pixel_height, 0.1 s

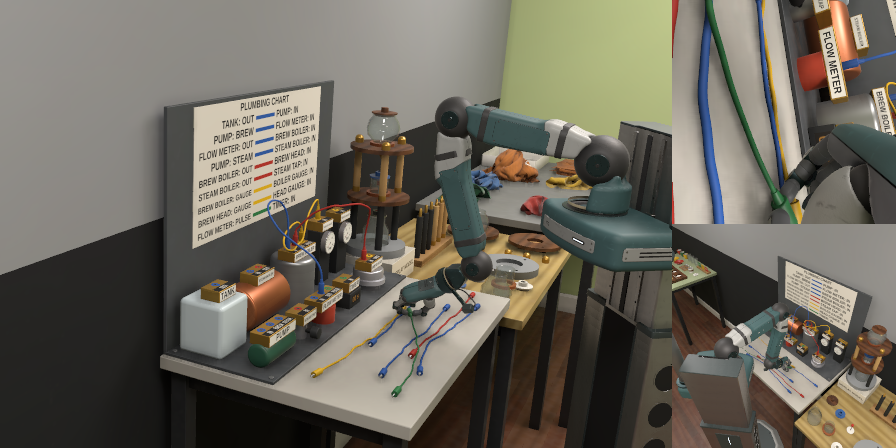R 232 775 1917, -15 85 51, -99 -12 -9, 2, tips 17 33 106, 18 58 108, 7 44 65. Base. Camera 777, 2 27 96, 100 -6 0

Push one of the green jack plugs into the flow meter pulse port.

R407307018498502502498t503519488i505480486m500501500 B500500500
